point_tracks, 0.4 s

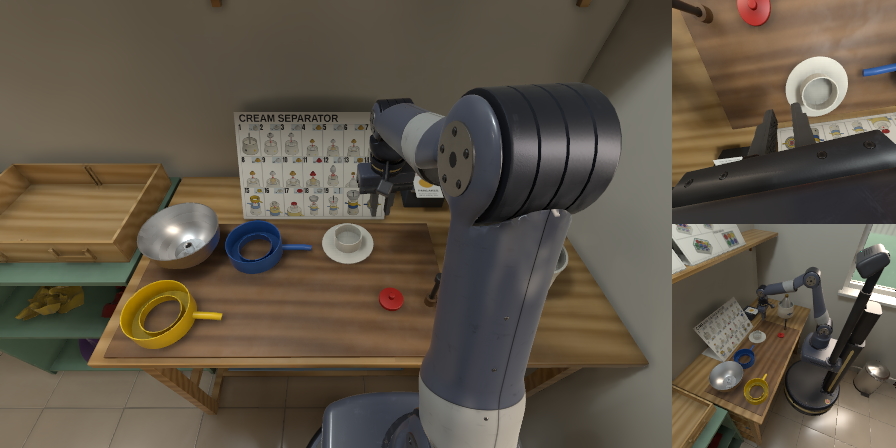R 102 -33 709, 0 67 74, -99 9 -8, 20. Base. Head 0 48. Camera 680, 0 -67 -74
0: (385.4, 166.4, 0.620)
1: (387.8, 207.8, 0.710)
2: (370.5, 209.4, 0.707)
base: (0.000, 0.000, 0.000)
head: (0.003, 0.837)

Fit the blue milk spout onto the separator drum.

0: (338.2, 170.6, 0.649)
1: (345.4, 208.8, 0.742)
2: (329.5, 212.8, 0.733)
head: (0.004, 0.837)
